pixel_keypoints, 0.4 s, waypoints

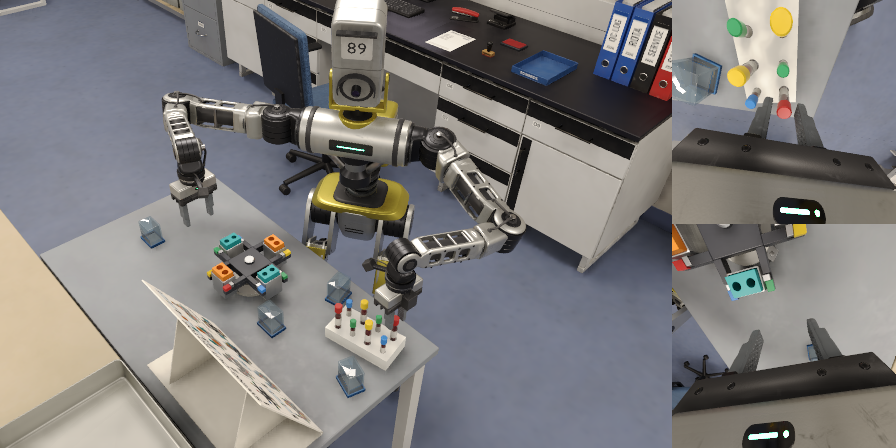R -370 -22 1619, -2 77 64, -73 43 -53, 62. L 142 228 1438, -1 76 64, 77 -41 50, 32. Base. Camera 1202, 2 -77 -64

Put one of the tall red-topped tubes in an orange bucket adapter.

L562585497564633494553642500
